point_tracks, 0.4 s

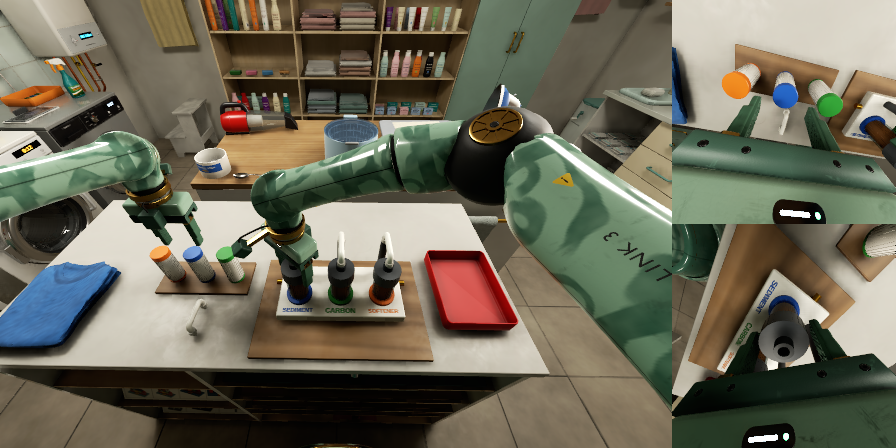R -89 101 544, 0 71 71, -74 -47 48, 68. L -350 35 569, 0 71 71, 100 2 -1, 62. Base. Head 0 45. Camera 590, 0 -71 -71
0: (286.4, 231.6, 0.459)
1: (308.2, 281.0, 0.523)
2: (281.3, 258.3, 0.565)
10: (154.7, 197.1, 0.484)
11: (199.3, 238.5, 0.569)
12: (163.5, 238.0, 0.569)
base: (0.000, 0.000, 0.000)
head: (0.007, 0.786)

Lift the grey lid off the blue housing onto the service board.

0: (286.0, 231.5, 0.458)
1: (296.5, 286.5, 0.513)
2: (291.8, 253.2, 0.573)
10: (154.8, 197.0, 0.484)
11: (199.3, 238.5, 0.569)
12: (163.5, 237.9, 0.569)
head: (0.005, 0.786)
